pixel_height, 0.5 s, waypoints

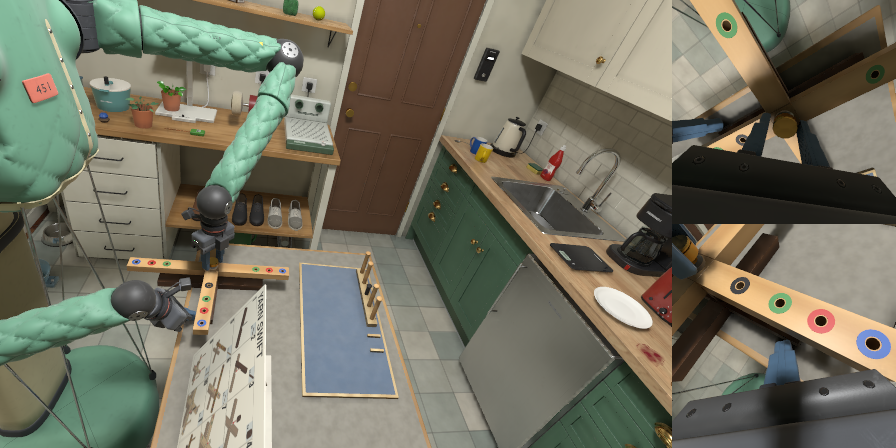R -213 849 679, 45 74 50, 75 0 -67, 0. L -198 777 821, 0 100 0, 57 0 82, 38. Camera 872, 12 57 82, 98 -21 0

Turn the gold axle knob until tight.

R192314022 L212261094500378500500
